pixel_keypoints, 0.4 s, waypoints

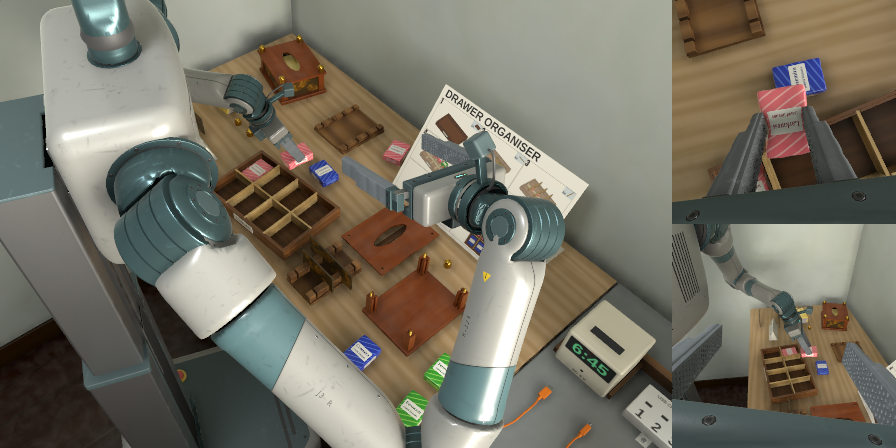R 79 -100 883, -51 -41 76, 86 -29 42, 128. L -105 -186 1558, 37 38 85, 51 68 -53, 39. Base. Camera 1205, 0 -63 -78

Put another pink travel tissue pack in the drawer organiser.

R607441499 L435410472464443480450427475 B500500500
